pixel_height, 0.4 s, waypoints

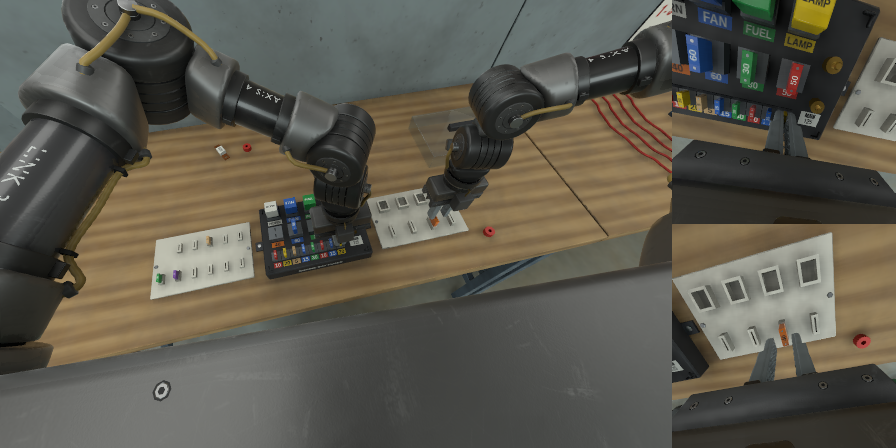R 243 538 329, 0 100 0, 97 0 22, 23. L 9 544 261, 0 100 1, 97 0 23, 4. Base. Camera 604, 0 88 48, 100 0 0

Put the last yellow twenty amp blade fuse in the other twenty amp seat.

R435214047500500500500 L339238061499500500496 B500500500
